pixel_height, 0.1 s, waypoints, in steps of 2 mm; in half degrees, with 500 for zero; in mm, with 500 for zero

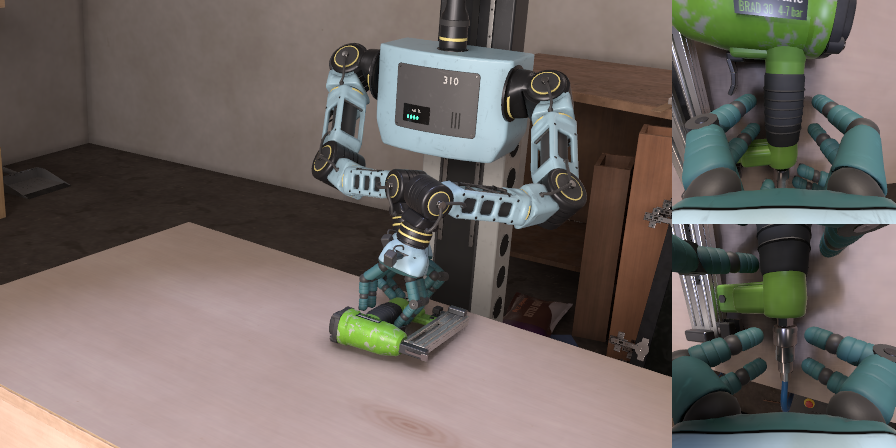R 168 742 1669, 5 91 -41, -84 26 48, 35, tips 19 -26 110, 19 26 111, -19 26 111, -19 -26 111. L 118 722 1587, -29 95 -9, -84 -21 50, 57, tips 19 36 131, 19 -36 131, -19 -36 131, -19 37 131. Camera 1324, 1 33 94, 100 -4 0

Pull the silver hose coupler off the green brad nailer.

R408303291500500500499t500499500i500500500m500500500r500500500 L385310301500500500491t500495500i500505500m500505500r500495500
